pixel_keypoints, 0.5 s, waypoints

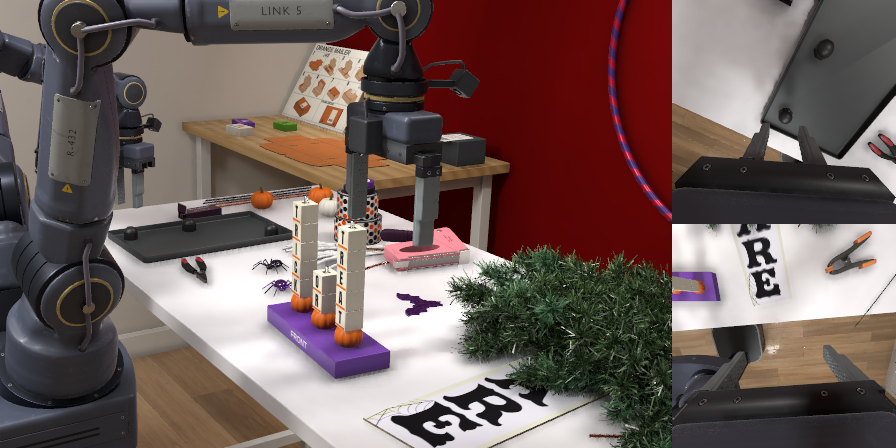R 56 -4 996, -3 96 27, 54 24 -81, 110. L -424 -49 1899, -2 96 27, 83 17 -52, 40. Base. Camera 571, 3 -96 -27

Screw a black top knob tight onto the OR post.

R556327500 L293422508306510508285503507 B500500500
